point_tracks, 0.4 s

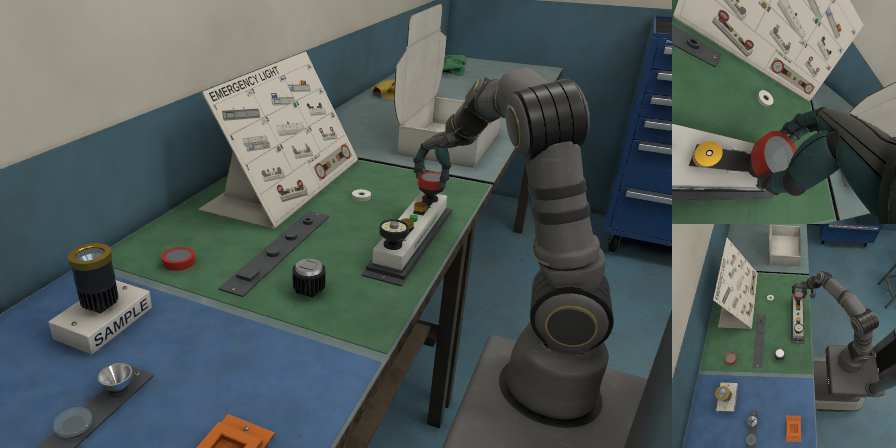R 198 -94 1215, -2 89 47, -55 -40 73, 50, tips 13 9 104, 21 71 105, 5 72 104. Base. Camera 1357, 1 -88 -47
0: (436.9, 121.0, 1.160)
1: (443.0, 183.2, 1.190)
2: (420.0, 171.7, 1.241)
3: (0.013, 0.009, 0.104)
4: (0.021, 0.071, 0.105)
5: (0.005, 0.072, 0.104)
base: (0.000, 0.000, 0.000)

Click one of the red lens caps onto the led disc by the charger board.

0: (436.4, 120.8, 1.160)
1: (442.0, 182.5, 1.191)
2: (421.3, 172.6, 1.238)
3: (0.013, 0.008, 0.104)
4: (0.021, 0.072, 0.105)
5: (0.005, 0.073, 0.104)
